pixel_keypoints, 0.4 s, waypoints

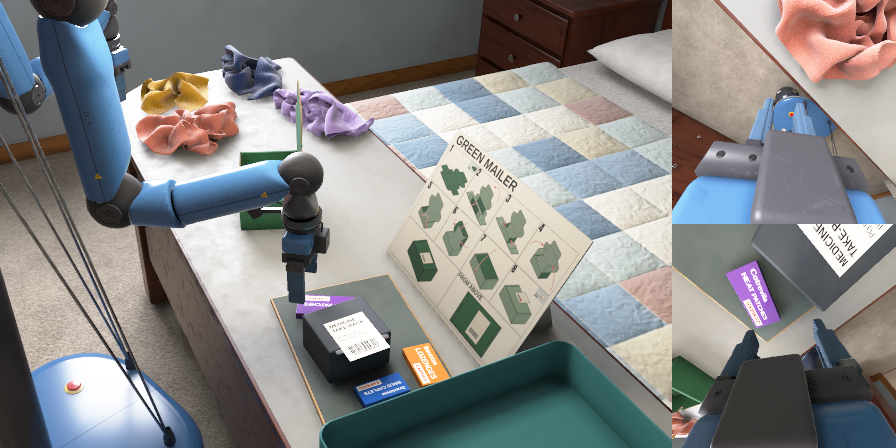R -59 103 1452, -1 82 57, -21 56 -80, 80. L -550 -320 1999, 0 83 56, 86 29 -41, 30. Base. Camera 1022, 1 -82 -57

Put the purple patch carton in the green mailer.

R465501500473558500460608500 L272238500 B491449581
